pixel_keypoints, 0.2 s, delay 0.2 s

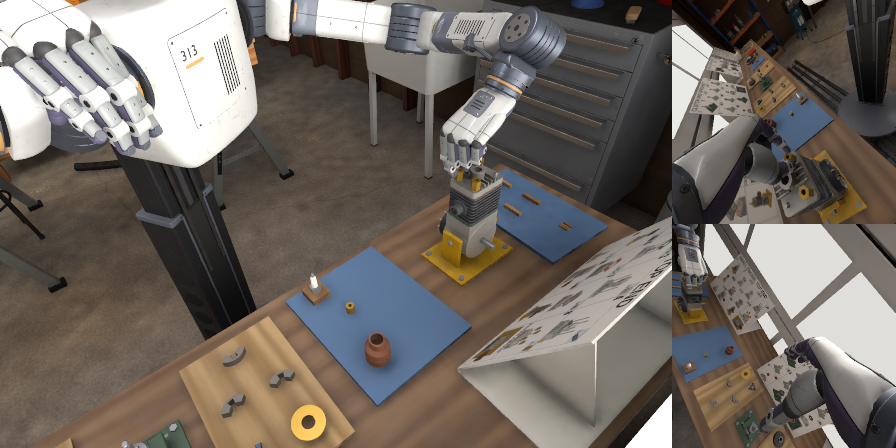R -220 -96 402, 11 74 66, 91 20 -37, 96, tips 15 -12 123, 21 106 124, 4 106 125, -13 107 122, -28 104 102. L 214 -98 751, 10 74 67, 86 -41 32, 2, tips 15 -35 125, 17 -58 126, 7 -45 63, -10 -42 56, -22 -42 51. Base. Camera 668, -10 -74 -67

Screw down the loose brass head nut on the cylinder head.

R188136499 L628316494625405500618418490t500505500i500495500m500500500r500501500l501501500 B500500500
